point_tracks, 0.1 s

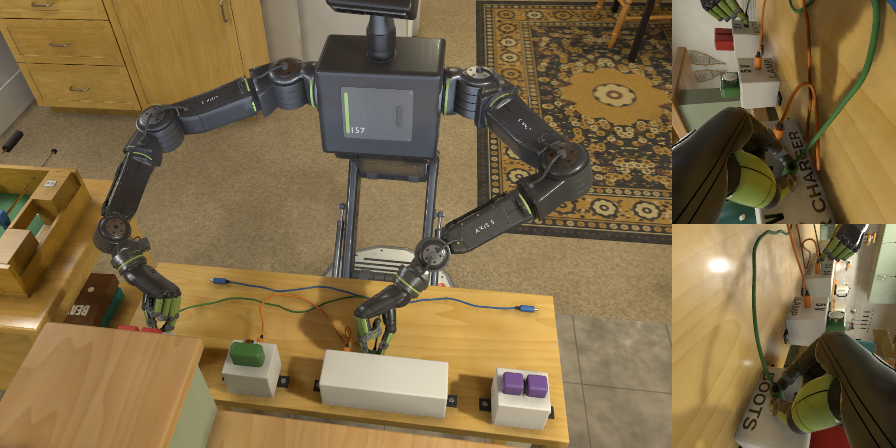R -359 219 1209, -3 100 2, 99 3 -17, 1, tips 14 36 124, 16 58 126, 6 45 63, -10 43 56, -22 42 51. L 73 249 1143, -3 100 1, 100 3 -8, 0, tips 13 -36 124, 17 -58 126, 7 -45 63, -10 -43 56, -22 -42 51. Base. Camera 1047, -6 -69 -72
0: (161.2, 271.1, 1.207)
1: (155.1, 329.2, 1.211)
2: (164.5, 329.8, 1.208)
3: (0.014, 0.036, 0.124)
4: (0.016, 0.058, 0.126)
5: (0.006, 0.045, 0.063)
6: (-0.010, 0.043, 0.056)
7: (-0.022, 0.042, 0.051)
10: (374.7, 289.6, 1.142)
11: (378.0, 351.7, 1.142)
12: (367.7, 351.2, 1.144)
13: (0.013, -0.036, 0.124)
14: (0.017, -0.058, 0.126)
15: (0.007, -0.045, 0.063)
16: (-0.010, -0.043, 0.056)
17: (-0.022, -0.042, 0.051)
base: (0.000, 0.000, 0.000)

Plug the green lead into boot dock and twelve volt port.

0: (161.3, 271.3, 1.207)
1: (155.4, 329.3, 1.211)
2: (164.5, 329.9, 1.208)
3: (0.017, 0.063, 0.112)
4: (0.020, 0.031, 0.113)
6: (-0.011, 0.042, 0.057)
7: (-0.021, 0.042, 0.051)
10: (374.7, 289.1, 1.143)
11: (377.9, 351.2, 1.143)
12: (367.6, 350.7, 1.144)
13: (0.017, -0.051, 0.119)
14: (0.018, -0.044, 0.120)
15: (0.007, -0.045, 0.062)
17: (-0.022, -0.042, 0.050)
